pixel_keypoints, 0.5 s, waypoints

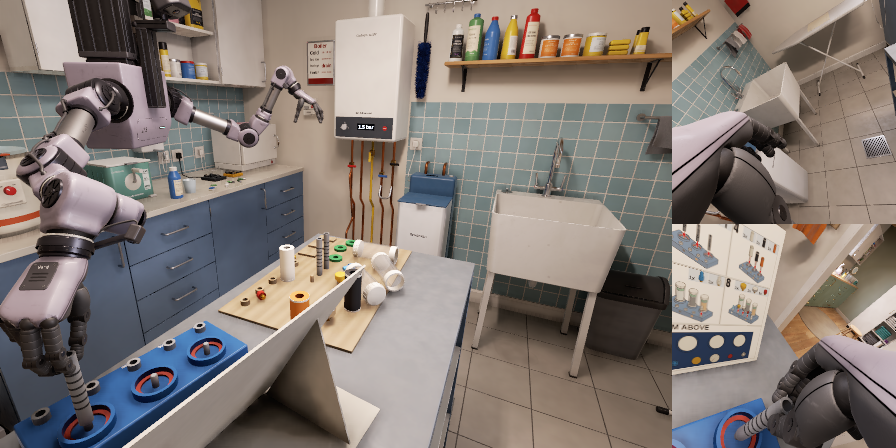R -363 184 467, -2 95 30, 7 31 -95, 9, tips 15 35 124, 22 60 125, 5 58 125, -12 43 56, -28 40 51. L -131 -484 1601, -1 94 33, -100 -1 -1, 96, tips 15 12 123, 26 -105 124, 5 -106 125, -16 -106 122, -40 -102 103. Base. Camera 496, 1 -94 -33

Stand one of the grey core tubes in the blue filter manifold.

R216593509242702499232717518t501514495i499493498m500493497r500500500l500500500
